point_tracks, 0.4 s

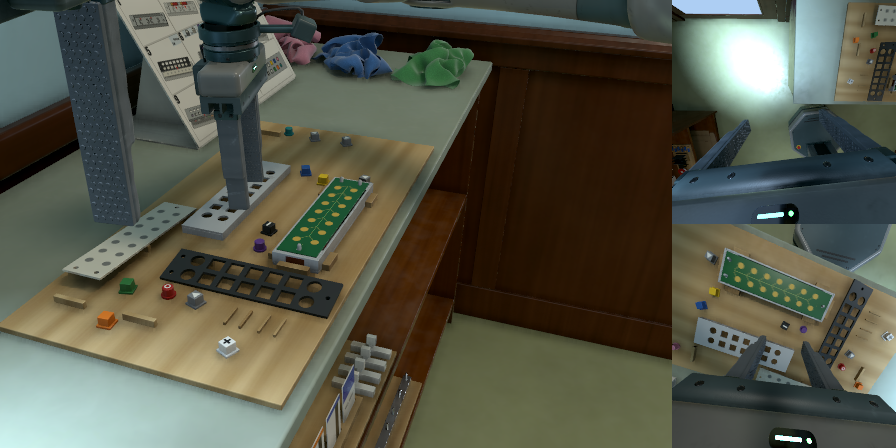R -114 -49 850, 3 87 49, -13 49 -86, 66. L -136 21 311, -1 87 50, 19 -49 85, 128. Base. Camera 459, 1 -87 -50
0: (235.6, 93.2, 0.791)
1: (253.5, 170.1, 0.888)
2: (236.8, 200.1, 0.813)
10: (-23.4, 3.0, 0.252)
11: (117.5, 197.0, 0.375)
12: (-69.7, 377.8, 0.248)
base: (0.000, 0.000, 0.000)

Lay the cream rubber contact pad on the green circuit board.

0: (180.5, 95.1, 0.786)
1: (224.1, 180.5, 0.861)
2: (159.3, 196.7, 0.821)
10: (-24.2, 3.7, 0.252)
11: (117.2, 197.1, 0.375)
12: (-69.9, 378.5, 0.249)
